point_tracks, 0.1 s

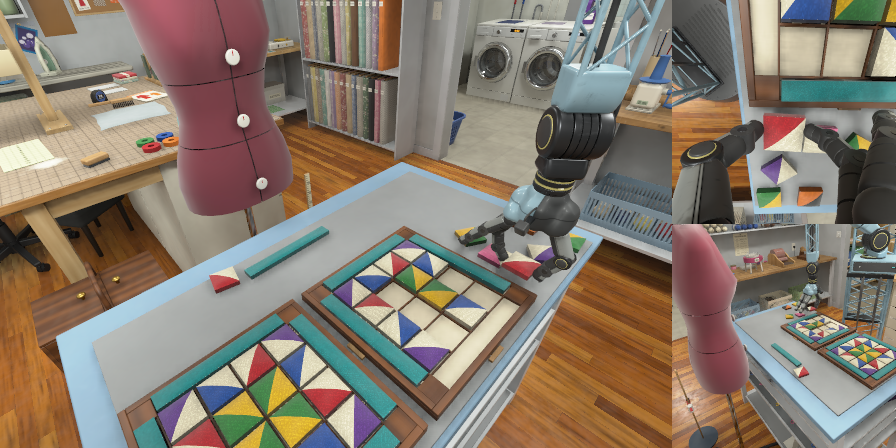R 384 77 705, 4 80 60, -64 -44 63, 53, tips 0 -39 176, 30 116 164, 0 37 178, -30 113 167. Base. Camera 563, -5 -81 -58
0: (539.4, 213.1, 0.633)
1: (538.5, 269.8, 0.682)
2: (503.8, 251.8, 0.728)
3: (0.000, -0.039, 0.176)
4: (0.030, 0.116, 0.164)
5: (0.000, 0.037, 0.178)
6: (-0.030, 0.113, 0.167)
base: (0.000, 0.000, 0.000)

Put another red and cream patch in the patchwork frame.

0: (521.1, 211.8, 0.621)
1: (514.2, 266.4, 0.680)
2: (487.9, 251.1, 0.714)
3: (0.000, -0.037, 0.175)
4: (0.030, 0.113, 0.166)
5: (0.000, 0.033, 0.177)
6: (-0.030, 0.117, 0.163)
